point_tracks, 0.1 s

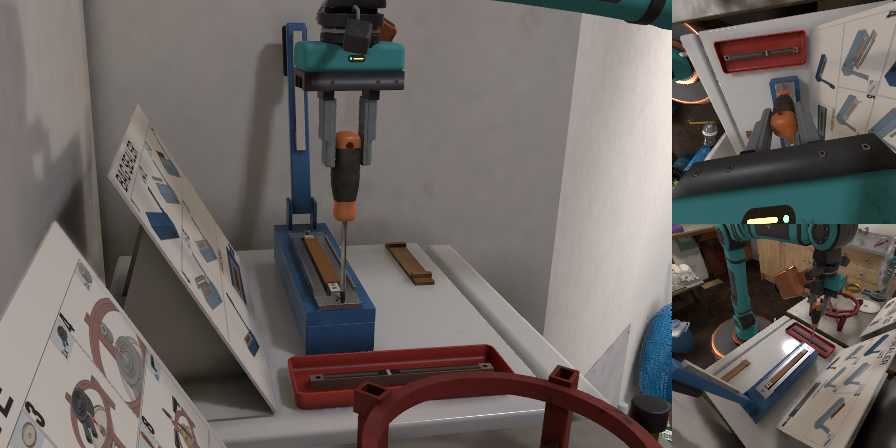R 12 -77 812, -3 95 31, -96 7 -28, 31. Camera 429, 2 -95 -31
0: (348.9, 42.4, 0.775)
1: (367.2, 152.4, 0.820)
2: (323.6, 154.2, 0.805)

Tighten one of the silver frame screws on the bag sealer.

0: (348.4, 23.0, 0.772)
1: (357.9, 133.1, 0.823)
2: (332.1, 137.7, 0.794)
